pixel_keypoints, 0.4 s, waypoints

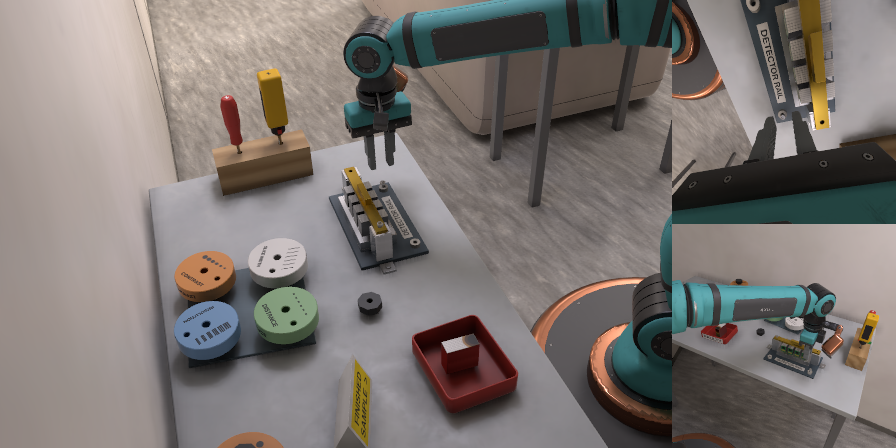R 83 -119 1293, 10 77 63, -96 24 -15, 24. Camera 1672, -9 -77 -63

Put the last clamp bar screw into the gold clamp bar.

R542353545556428543534436544
